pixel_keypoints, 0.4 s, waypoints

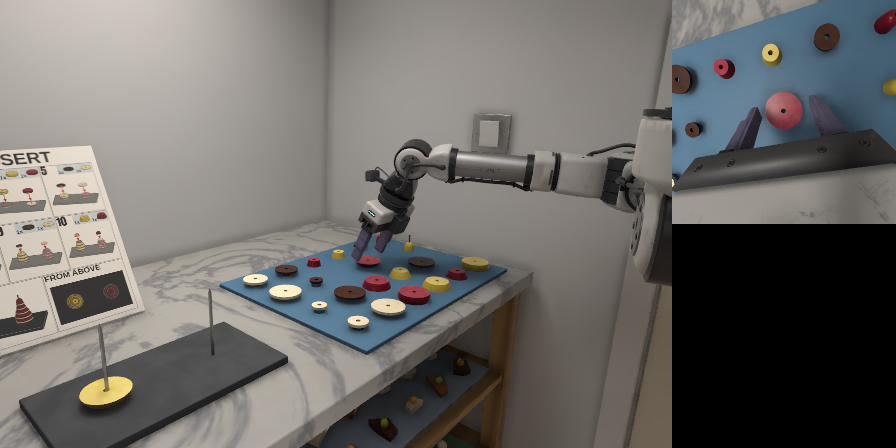R 71 55 1012, -34 79 51, 68 -16 71, 67. Base. Camera 352, 2 -97 -25

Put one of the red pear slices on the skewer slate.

R554481503
